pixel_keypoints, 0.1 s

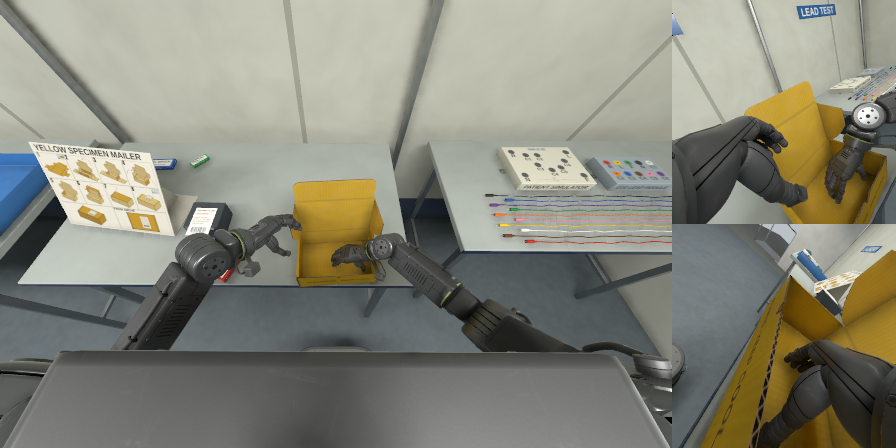R 42 144 781, -3 53 85, -98 -19 8, 81, tips 13 -12 102, 18 89 104, 3 90 105, -10 90 102, -23 88 86. L -107 38 560, 49 38 79, -32 92 -25, 53, tips 12 -6 105, 18 -72 105, 4 -72 105, -11 -72 102, -22 -71 93. Base. Head 0 57. Camera 1528, 0 -54 -84

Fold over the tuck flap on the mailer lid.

R514541510525568509499559508t501506502i501500500m499493502l499500500 L416459477456512463462474472t501496500i500503500m500502500r500503500l499501499 B500500500
